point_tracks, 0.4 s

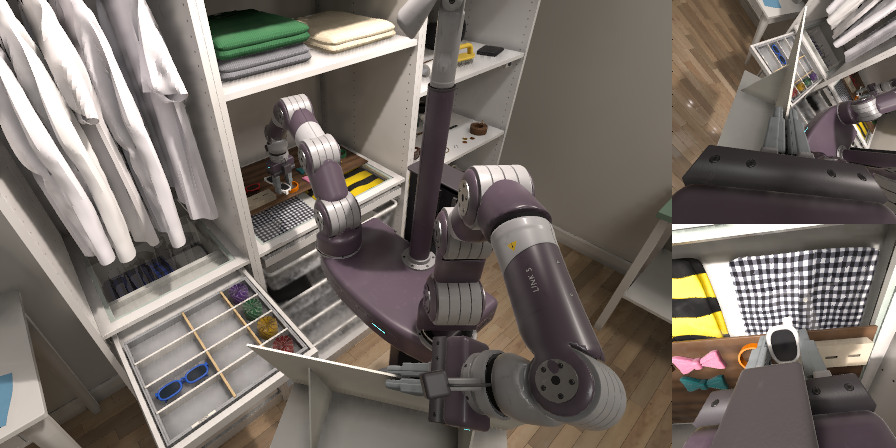R -198 -139 1478, 4 78 63, -72 46 -53, 41. L 86 210 529, -61 26 75, 16 -88 44, 7. Base. Camera 959, -4 -78 -63
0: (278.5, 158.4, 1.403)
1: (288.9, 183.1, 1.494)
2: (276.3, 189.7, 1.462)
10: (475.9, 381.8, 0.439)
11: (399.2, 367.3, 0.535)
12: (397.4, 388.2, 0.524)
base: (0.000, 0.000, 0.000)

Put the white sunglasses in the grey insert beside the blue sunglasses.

0: (278.9, 158.2, 1.406)
1: (288.2, 183.4, 1.495)
2: (277.6, 188.9, 1.468)
10: (476.3, 377.3, 0.441)
11: (399.5, 366.2, 0.536)
12: (398.1, 381.6, 0.527)
base: (0.008, 0.006, 0.000)
